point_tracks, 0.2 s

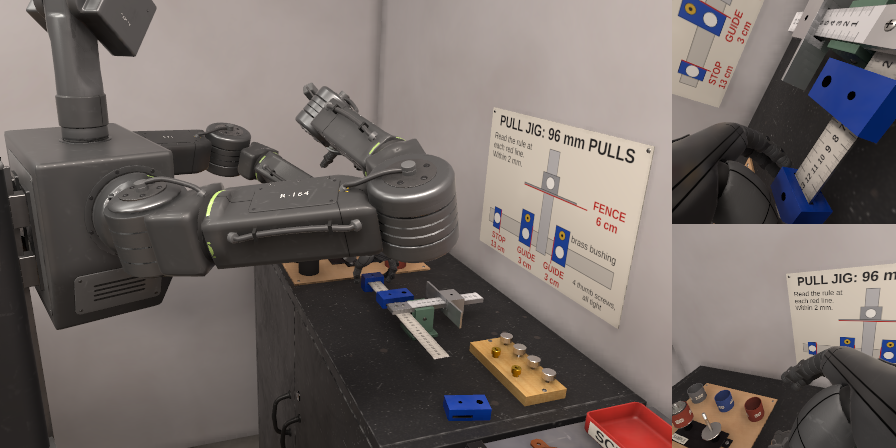R 25 -115 1057, -26 39 88, 93 -13 34, 81, tips 13 -8 104, 20 87 105, 5 87 106, -9 33 56, -18 33 50. L 78 112 1219, -11 78 62, -96 8 -27, 54, tips 12 -5 105, 20 -72 105, 5 -72 106, -8 -34 53, -18 -34 48. Base. Camera 561, 2 -95 -33
0: (369.8, 124.3, 0.951)
1: (322.9, 162.6, 1.040)
2: (374.0, 157.5, 1.074)
3: (0.013, -0.008, 0.104)
4: (0.020, 0.087, 0.105)
5: (0.005, 0.087, 0.106)
6: (-0.009, 0.033, 0.056)
7: (-0.018, 0.033, 0.050)
10: (381.2, 232.5, 1.145)
11: (355.3, 278.3, 1.209)
12: (388.7, 274.5, 1.229)
13: (0.012, -0.005, 0.105)
14: (0.020, -0.072, 0.105)
15: (0.005, -0.072, 0.106)
16: (-0.008, -0.034, 0.053)
17: (-0.018, -0.034, 0.048)
base: (0.000, 0.000, 0.000)

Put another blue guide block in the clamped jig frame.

0: (369.7, 124.2, 0.951)
1: (322.9, 162.6, 1.040)
2: (374.0, 157.5, 1.074)
7: (-0.018, 0.032, 0.050)
10: (380.6, 225.4, 1.141)
11: (355.0, 271.8, 1.205)
12: (388.1, 268.0, 1.225)
13: (0.012, -0.006, 0.104)
16: (-0.008, -0.034, 0.055)
17: (-0.018, -0.033, 0.049)
base: (0.000, 0.000, 0.001)
